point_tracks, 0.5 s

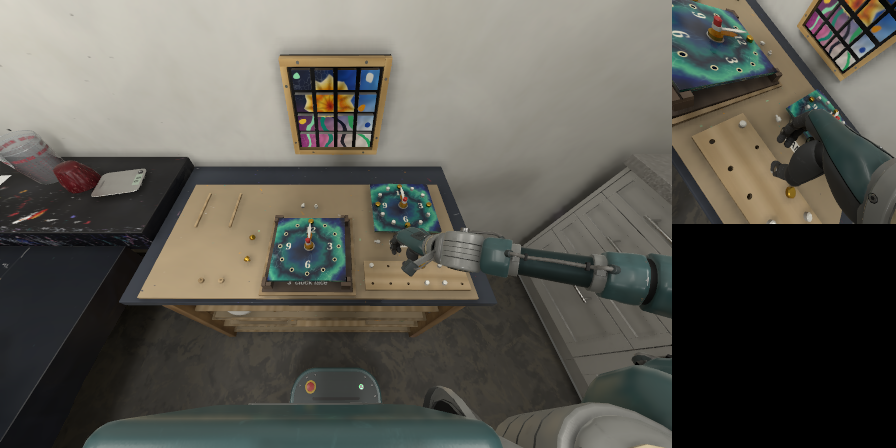R 188 94 648, -1 58 81, -40 -74 53, 29, tips 15 25 124, 23 68 125, 6 69 125, -10 40 66, -22 39 60. Base. Head 0 54. Camera 1455, 0 -59 -81
0: (412.1, 232.8, 0.550)
1: (405.0, 262.6, 0.635)
2: (395.5, 248.7, 0.661)
3: (0.015, 0.025, 0.124)
4: (0.023, 0.068, 0.125)
5: (0.006, 0.069, 0.125)
6: (-0.010, 0.040, 0.066)
7: (-0.022, 0.039, 0.060)
base: (0.000, 0.000, 0.000)
head: (-0.001, 0.941)

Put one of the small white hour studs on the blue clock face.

0: (461.0, 254.8, 0.530)
1: (444.5, 283.5, 0.613)
2: (438.7, 266.9, 0.642)
7: (-0.021, 0.039, 0.060)
